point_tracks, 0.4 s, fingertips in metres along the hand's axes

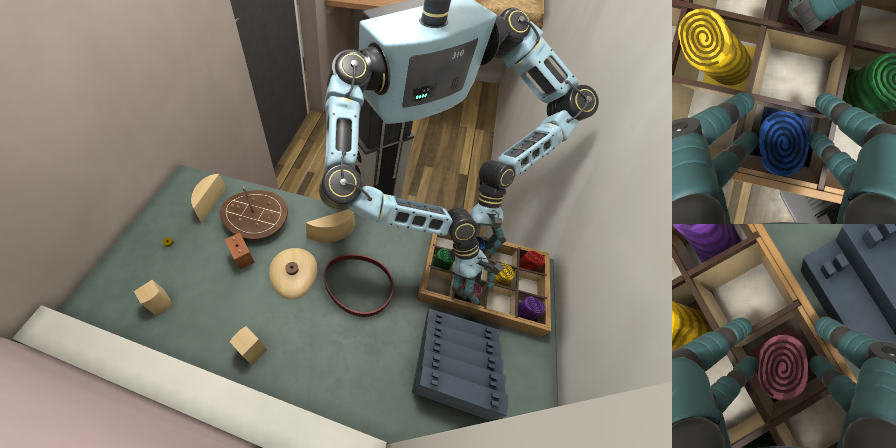R 383 180 900, 38 81 46, -75 55 -36, 48, tips 19 -32 131, 19 31 131, -19 31 131, -19 -30 131. L 422 67 976, -4 91 41, -99 -8 9, 47, tips 19 32 131, 19 -31 131, -19 -31 131, -19 30 131. Base. Camera 1769, -3 -57 -82
0: (467.2, 255.5, 0.845)
1: (483.2, 281.4, 0.912)
2: (468.2, 297.0, 0.887)
3 thumb: (0.019, -0.032, 0.131)
4 index: (0.019, 0.031, 0.131)
5 middle: (-0.019, 0.031, 0.131)
6 ring: (-0.019, -0.030, 0.131)
10: (487.2, 208.0, 0.927)
11: (466.2, 244.8, 0.979)
12: (489.5, 246.8, 0.974)
13 thumb: (0.019, 0.032, 0.131)
14 index: (0.019, -0.031, 0.131)
15 middle: (-0.019, -0.031, 0.131)
16 ring: (-0.019, 0.030, 0.131)
base: (0.000, 0.000, 0.000)

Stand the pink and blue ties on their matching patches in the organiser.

0: (471.4, 241.0, 0.800)
1: (488.5, 268.6, 0.868)
2: (471.5, 286.2, 0.841)
3 thumb: (0.019, -0.035, 0.131)
4 index: (0.019, 0.036, 0.131)
5 middle: (-0.019, 0.036, 0.131)
6 ring: (-0.019, -0.036, 0.131)
10: (493.5, 196.6, 0.887)
11: (469.9, 235.5, 0.939)
12: (497.1, 237.8, 0.933)
13 thumb: (0.019, 0.035, 0.131)
14 index: (0.019, -0.035, 0.131)
15 middle: (-0.019, -0.036, 0.131)
16 ring: (-0.019, 0.035, 0.131)
